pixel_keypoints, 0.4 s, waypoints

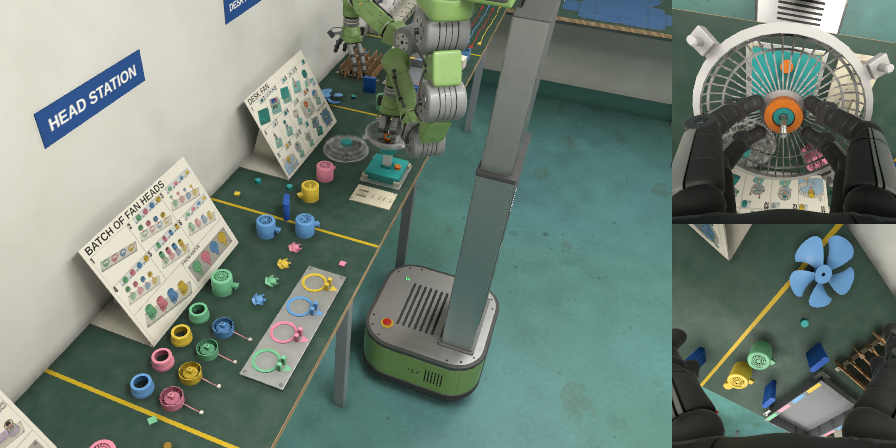R 51 -617 2323, -3 77 64, -37 -60 71, 126, tips 18 -97 130, 18 97 132, -18 97 132, -18 -97 132. L 175 -291 1983, -3 77 64, -28 61 -74, 39, tips 19 27 146, 18 -28 146, -18 -28 146, -18 28 146. Base. Camera 1197, 3 -77 -64

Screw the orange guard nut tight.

R514213500t500500500i500500500m500501500r500499500 L556318500558374499547359500t500500500m500500500r500500500 B500500500
